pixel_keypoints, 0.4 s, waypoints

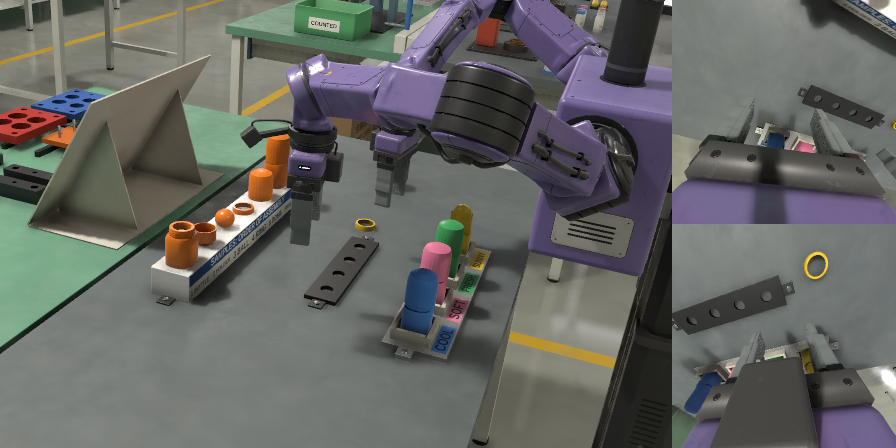R 100 -56 1474, -9 90 42, 44 -34 83, 60. L -45 -1 1195, -9 90 42, 15 -41 90, 80. Base. Camera 682, 9 -90 -42

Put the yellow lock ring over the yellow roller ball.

R540369564526465563539446562 L475385500475478500463519500 B500500500
